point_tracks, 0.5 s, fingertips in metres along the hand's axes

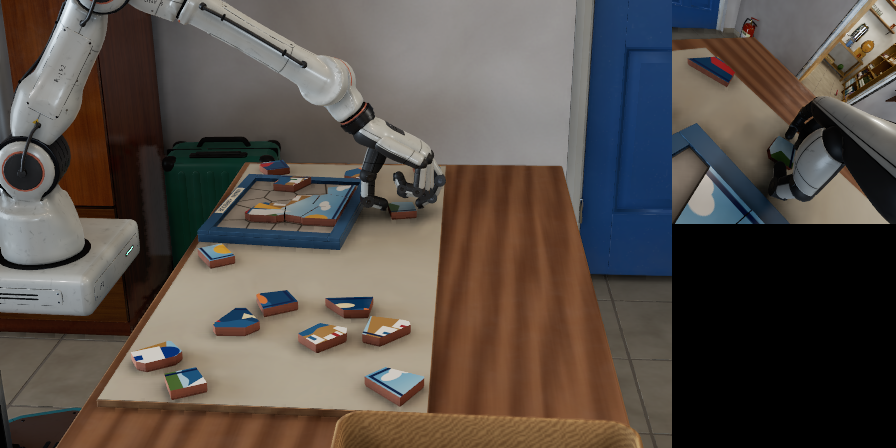R 124 -28 1888, 3 93 37, 100 -5 5, 30, tips 22 31 156, 23 103 158, 9 62 105, -14 57 94, -30 56 84. Base. Camera 697, -3 -93 -37
0: (400.4, 147.3, 1.843)
1: (387.7, 209.0, 1.886)
2: (414.2, 207.6, 1.889)
3 thumb: (0.022, 0.031, 0.156)
4 index: (0.023, 0.103, 0.158)
5 middle: (0.009, 0.062, 0.105)
6 ring: (-0.014, 0.057, 0.094)
7 little: (-0.030, 0.056, 0.084)
base: (0.000, 0.000, 0.000)

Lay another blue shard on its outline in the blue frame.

0: (400.4, 147.2, 1.843)
1: (390.7, 208.7, 1.887)
2: (411.2, 207.6, 1.889)
3 thumb: (0.024, 0.039, 0.154)
4 index: (0.024, 0.093, 0.156)
6 ring: (-0.014, 0.057, 0.093)
7 little: (-0.030, 0.055, 0.085)
